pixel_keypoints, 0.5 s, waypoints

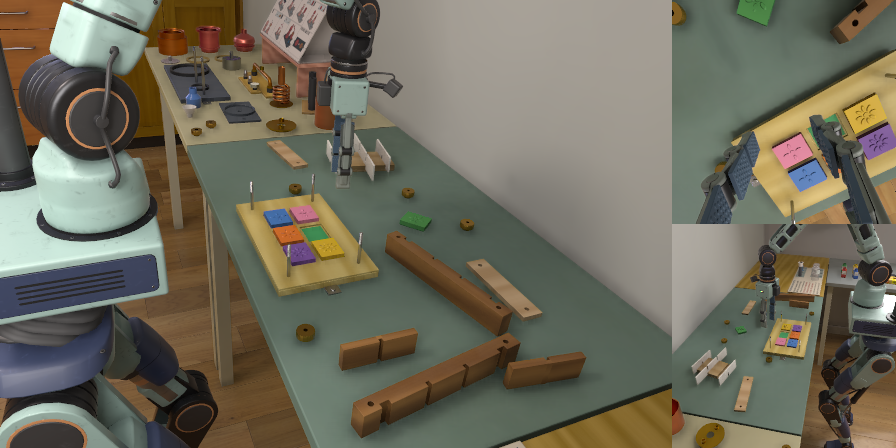R 9 -103 1040, -7 86 51, 13 51 -85, 61. Base. Camera 564, 6 -86 -51

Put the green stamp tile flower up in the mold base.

R583369539581443534569467540 B500500500
